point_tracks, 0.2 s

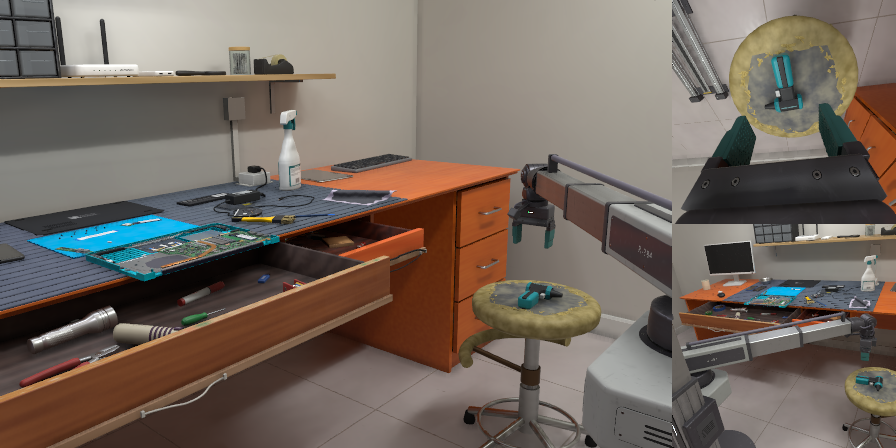R 551 47 1730, 2 97 24, -79 -13 61, 78. Base. Camera 1147, -2 -97 -24
0: (534.1, 197.6, 1.701)
1: (549.2, 242.3, 1.700)
2: (514.8, 237.1, 1.760)
base: (0.000, 0.000, 0.000)

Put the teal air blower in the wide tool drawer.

0: (533.5, 207.3, 1.708)
1: (548.6, 251.8, 1.707)
2: (514.3, 246.3, 1.766)
